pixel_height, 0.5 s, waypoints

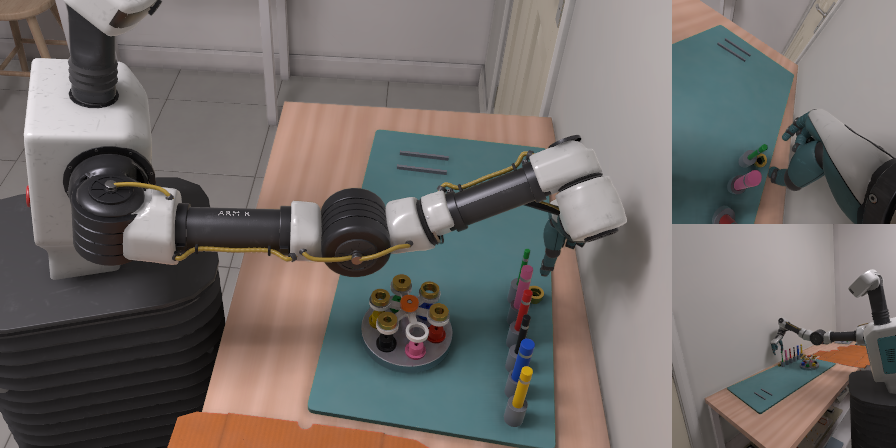R 335 849 818, -7 100 2, 30 0 96, 30, tips 15 16 124, 15 78 125, 6 43 74, -10 40 66, -21 39 60. Base. Camera 970, 0 69 72, 100 0 0

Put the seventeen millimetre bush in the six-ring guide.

R539281054500500500500t500500500i500500500m500500500r500500499l500499499 B500500500
